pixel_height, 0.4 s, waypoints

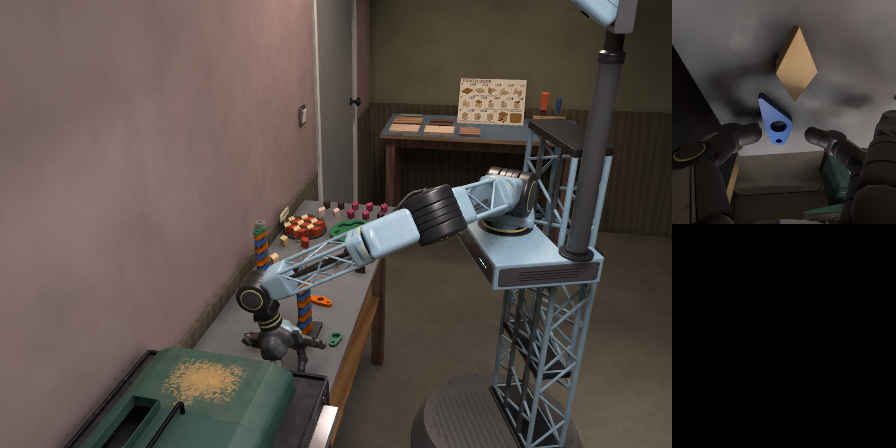R -126 995 1157, 30 95 -5, 34 -6 94, 53, tips 0 -40 162, 30 123 158, 0 36 163, -30 125 157. Base. Camera 1017, -1 43 90, 100 2 0

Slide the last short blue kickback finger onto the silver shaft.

R294381018505475529499t500501500i500502498m500500500r500500501 B500500500
